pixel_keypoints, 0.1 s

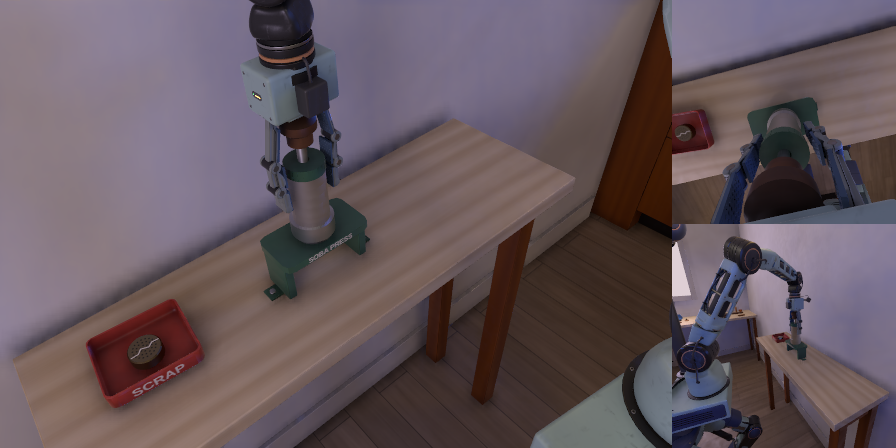R -39 -55 711, 8 73 67, 77 -48 42, 68. Base. Camera 597, -8 -74 -67

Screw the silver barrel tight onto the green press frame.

R458322500444460500495418500 B500500500
